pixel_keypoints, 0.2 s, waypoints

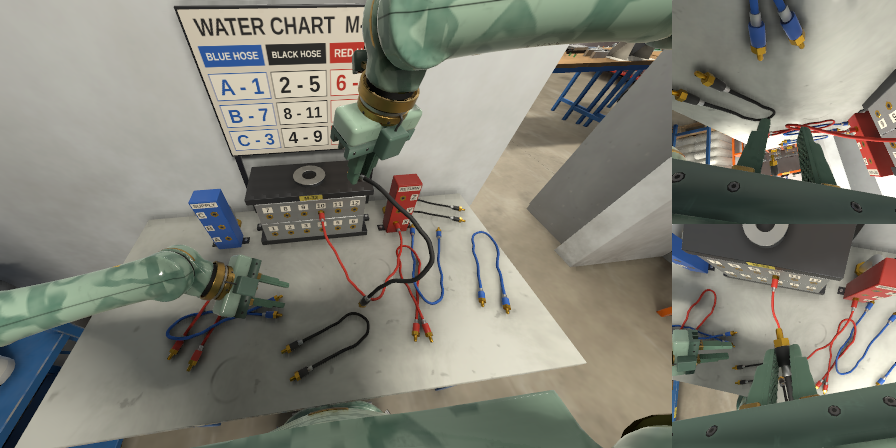R 40 -86 384, -15 48 86, 86 -37 35, 14. L -123 155 495, 70 37 61, 16 -92 37, 32. Base. Camera 580, 0 -67 -75

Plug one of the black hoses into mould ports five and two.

R524336496505430512516427492 L395591509451589507446624508
